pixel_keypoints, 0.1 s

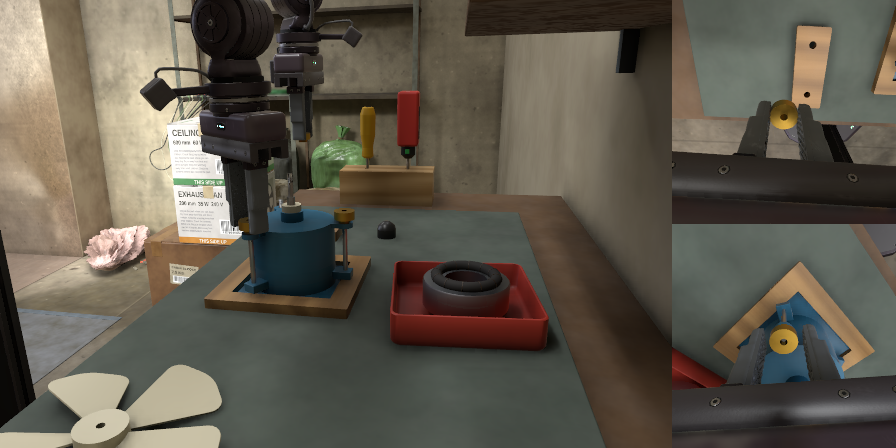R -100 -6 612, 3 96 28, -63 -20 75, 33. L -54 -151 877, 3 96 28, -26 28 -92, 23. Base. Camera 1131, -3 -96 -29

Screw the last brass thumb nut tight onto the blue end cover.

R404330499432493515393487484 L463246500464361512468359488 B500500500
